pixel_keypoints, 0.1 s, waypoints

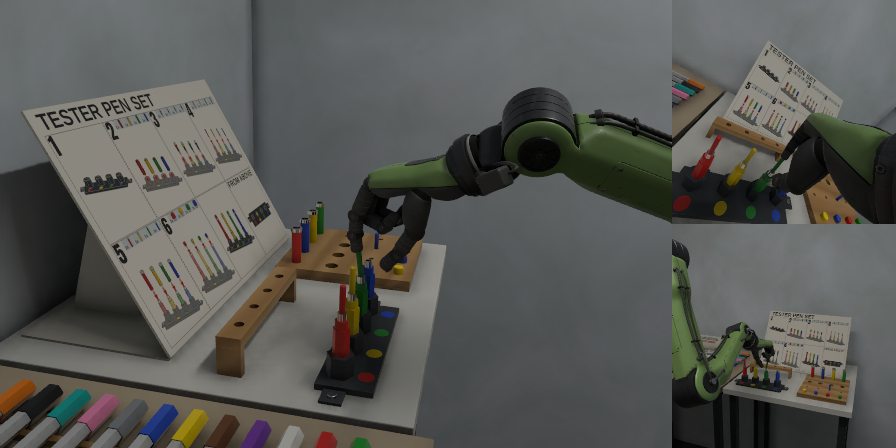R 44 32 693, -30 85 44, -81 -47 36, 12, tips 14 29 125, 14 69 126, 6 43 74, -10 40 66. Camera 1208, 3 -95 -31

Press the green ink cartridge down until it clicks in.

R571424511548570512533558506t500500500i503480495m500500500r500500500
